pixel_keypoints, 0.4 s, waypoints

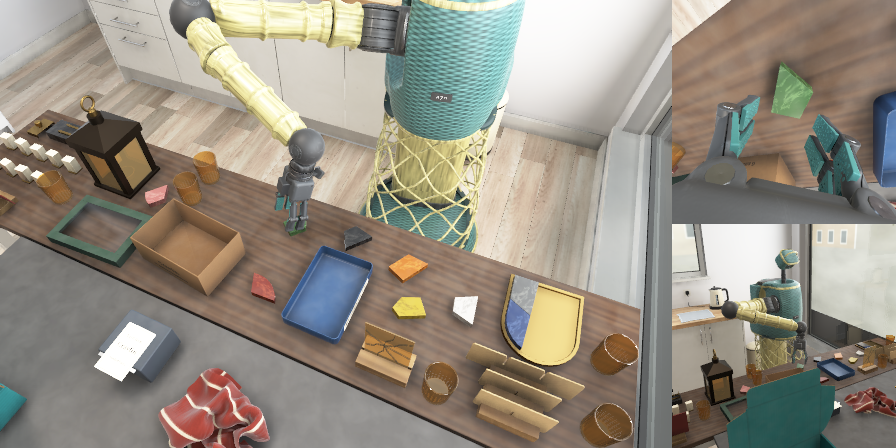R -127 -23 1221, -25 70 67, 42 70 -57, 71. Base. Camera 1002, -2 -62 -78

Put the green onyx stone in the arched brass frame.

R462446515449480511459509518
